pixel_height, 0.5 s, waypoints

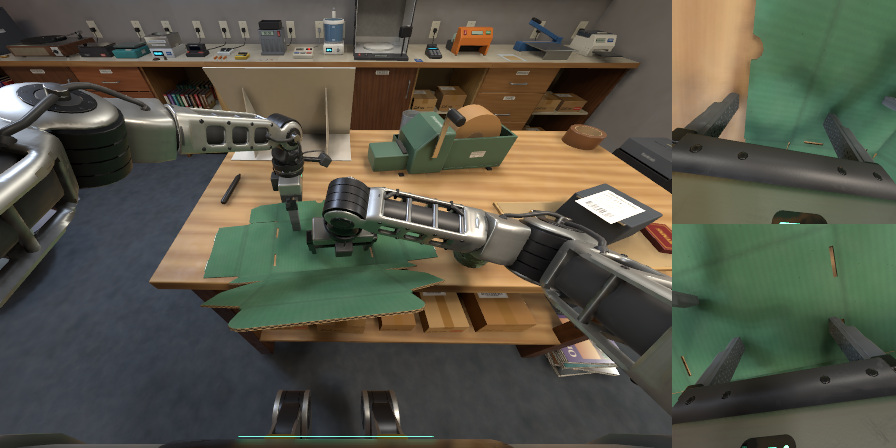R 9 422 304, -3 95 31, 100 0 8, 110. L -104 423 423, 1 100 -6, 10 -6 -99, 110. Base. Head 0 49. Camera 439, 0 75 66, 100 0 0

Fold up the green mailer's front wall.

R340249000499500500501 L296215011500500500500 E499500
